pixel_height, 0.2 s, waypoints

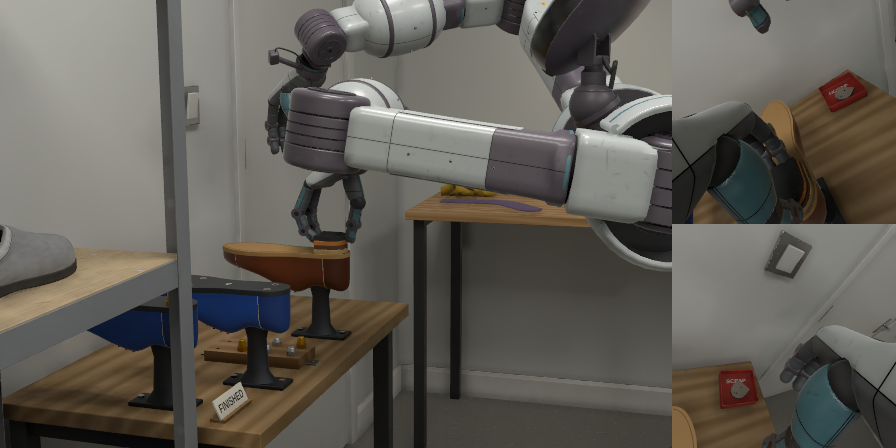R -102 210 2159, -1 100 0, -44 -1 90, 70, tips 21 12 153, 30 103 154, 6 103 154. L -12 360 2002, -1 100 1, 95 1 -32, 48, tips 21 -23 153, 30 -91 154, 6 -92 154. Base. Camera 567, 0 17 99, 100 1 0

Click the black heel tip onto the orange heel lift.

R285147355500500500501t500500500i500500500m500500500 L331241188499500499485t506446479i499536488m501520494 B500500500
